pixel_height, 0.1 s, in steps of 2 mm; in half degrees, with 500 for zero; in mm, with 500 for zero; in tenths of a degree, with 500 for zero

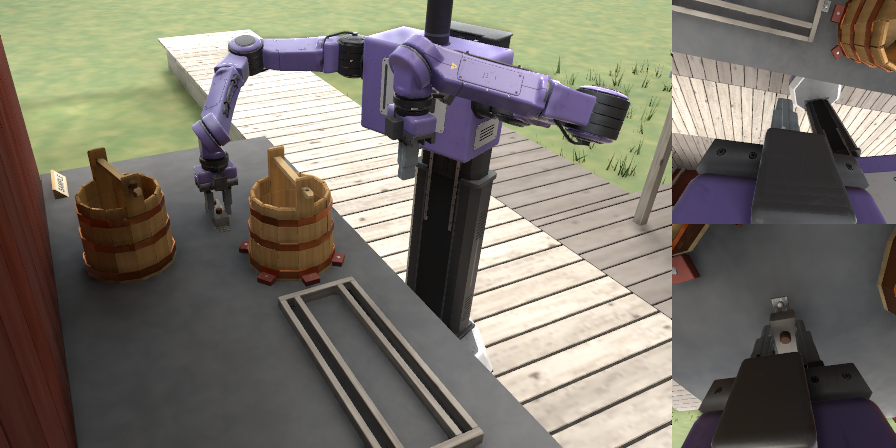R -283 753 1285, 0 100 0, -90 0 -44, 32. L 142 501 1007, 0 100 0, -44 0 90, 0. Base. Camera 1595, 1 52 85, 100 -1 0

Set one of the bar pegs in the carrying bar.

R218209421500499500500 L406171547 B500500500
